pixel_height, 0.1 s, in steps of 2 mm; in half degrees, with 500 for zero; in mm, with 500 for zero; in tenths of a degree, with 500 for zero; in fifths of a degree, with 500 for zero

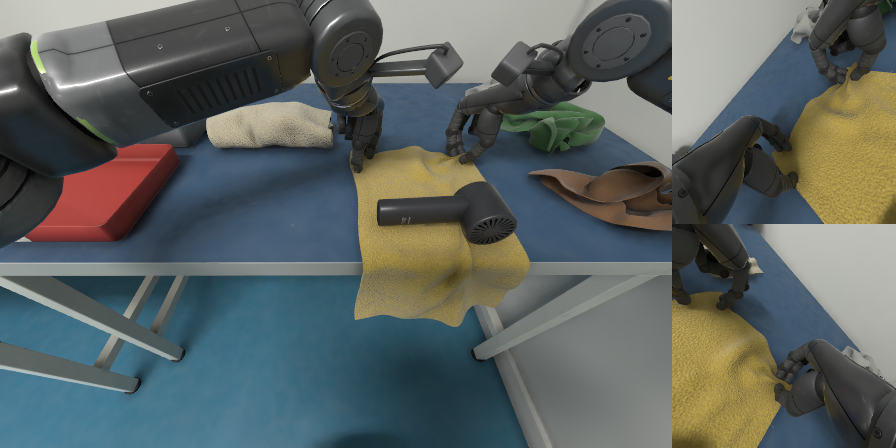R 224 238 372, 0 100 0, -31 0 95, 4, tips 17 38 120, 22 57 123, 6 57 121, -10 40 63, -21 39 56. L 47 236 364, 1 100 1, -34 1 -94, 34, tips 14 -20 124, 24 -65 125, 6 -74 125, -10 -40 65, -22 -39 59. Base. Head 0 20. Camera 1032, 0 75 66, 100 0 0

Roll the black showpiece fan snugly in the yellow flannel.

R459156396500500500496t502519492i499485495m500491497r500500497l500501498 L362158396499500500466t504466489i498518494m499517494r500500497l501500498 B500500500
